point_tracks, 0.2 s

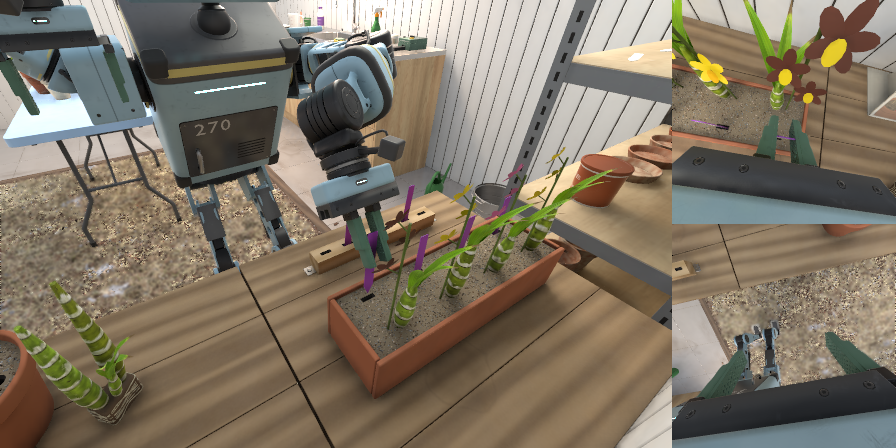R -405 -196 502, 0 80 60, -84 33 -43, 110. L 57 46 455, 31 95 8, -85 31 -42, 17. Base. Camera 501, 0 -80 -60
0: (35.4, 6.6, 0.429)
1: (124.9, 92.4, 0.530)
2: (26.6, 105.4, 0.473)
10: (349.2, 174.6, 0.445)
11: (364.4, 259.8, 0.447)
12: (385.1, 250.6, 0.463)
base: (0.000, 0.000, 0.000)

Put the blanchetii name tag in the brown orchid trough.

0: (35.6, 6.6, 0.429)
1: (125.0, 92.4, 0.530)
2: (26.7, 105.4, 0.473)
10: (348.9, 183.8, 0.455)
11: (364.6, 266.8, 0.457)
12: (383.4, 258.2, 0.472)
